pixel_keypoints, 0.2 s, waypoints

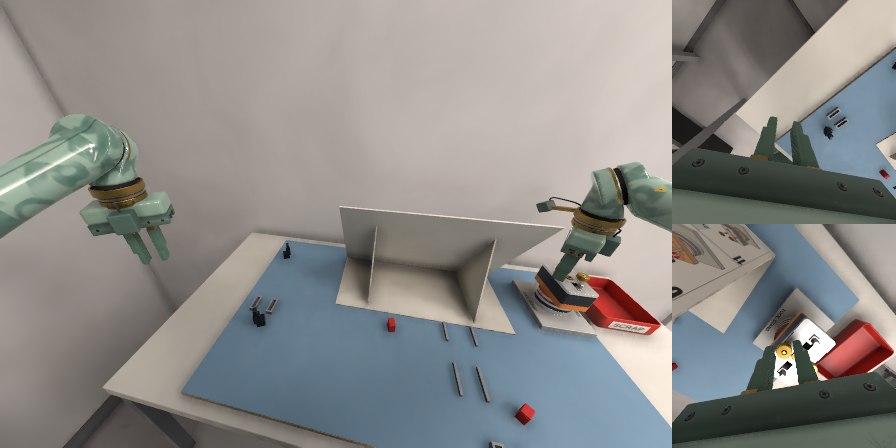R 522 110 519, 1 86 51, 75 -34 56, 26. L -363 62 449, 0 86 52, 93 -20 33, 20. Base. Head -8 31. Camera 494, 0 -86 -52

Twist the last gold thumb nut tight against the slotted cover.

R753505500728579489719561510 L290463500 B500500500
